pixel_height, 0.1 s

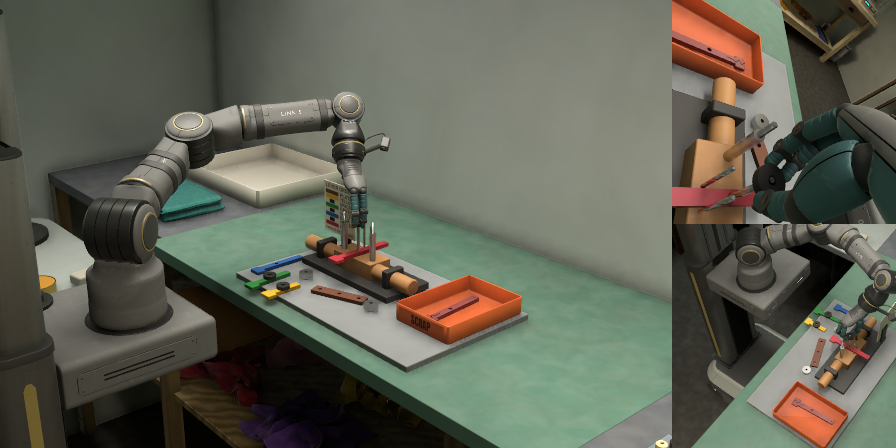R 36 577 1602, 0 100 0, 5 0 -100, 18, tips 13 24 105, 21 55 106, 5 54 105. Base. Camera 711, 0 34 94, 100 1 0

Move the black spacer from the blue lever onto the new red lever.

R357229113500500500485t503515495i497490497m500496498 B500500500
